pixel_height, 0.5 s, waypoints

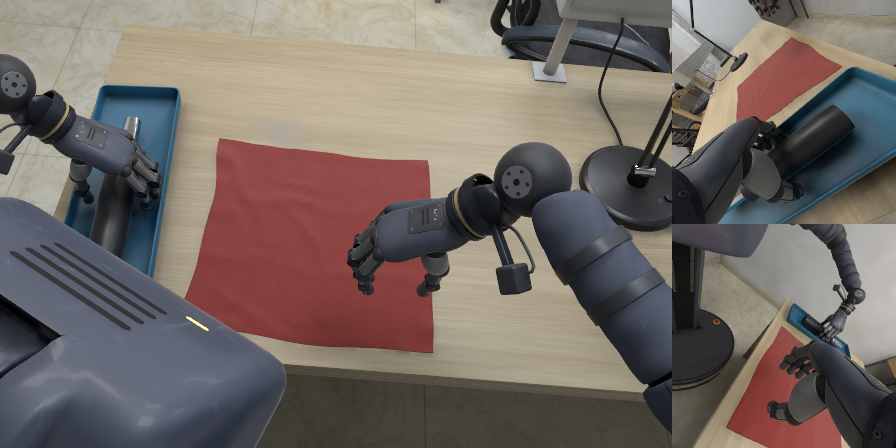R 120 686 415, -1 100 0, -100 -1 8, 50, tips 15 14 124, 21 79 126, 4 80 125, -12 80 122, -28 82 110. L -264 793 610, 0 100 0, -100 0 5, 68, tips 15 -6 125, 21 -88 126, 4 -89 125, -12 -89 122, -27 -90 109. Camera 821, 6 81 59, 100 -7 0

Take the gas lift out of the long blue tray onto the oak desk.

R395284134500500500501t500500500i500501500m500500500r500500500l500499500 L116197028500500500486t500493500i500506500m500509500r500509500l500511500
